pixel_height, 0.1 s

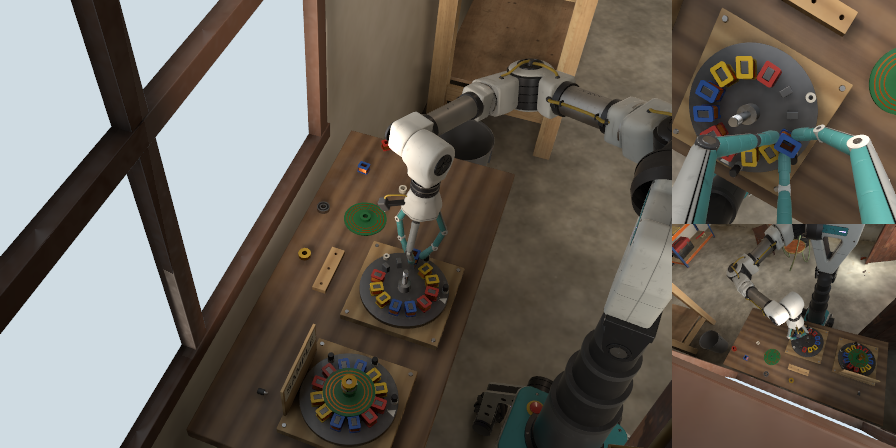R 167 1315 993, -4 100 -8, 37 9 93, 19, tips 0 -13 199, 15 9 199, -15 9 199. Base. Camera 1386, 0 77 64, 100 0 0

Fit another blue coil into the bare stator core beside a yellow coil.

R412256070500499500485t500508498i487494495m513495495 B500500500
